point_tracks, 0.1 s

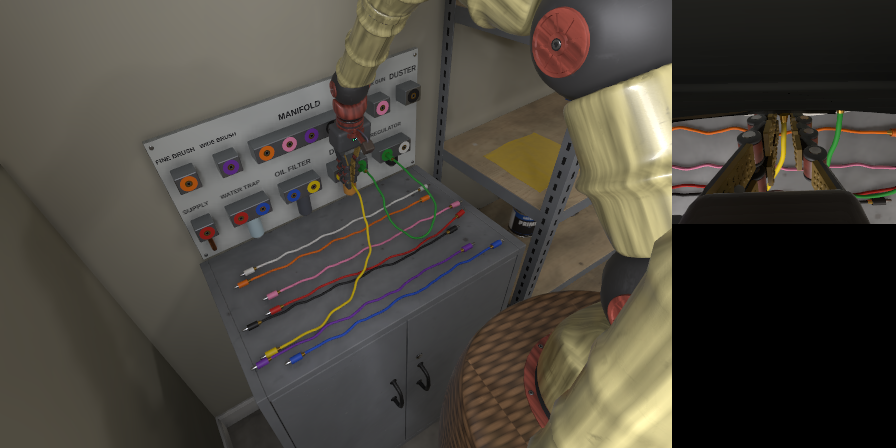R 36 -124 1052, 3 62 79, 85 -43 31, 12. Base. Camera 781, -11 -72 -68
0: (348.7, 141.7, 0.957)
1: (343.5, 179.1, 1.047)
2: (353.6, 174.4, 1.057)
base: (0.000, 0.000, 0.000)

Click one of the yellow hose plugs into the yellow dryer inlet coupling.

0: (347.8, 140.9, 0.960)
1: (344.5, 177.1, 1.052)
2: (350.8, 174.2, 1.058)
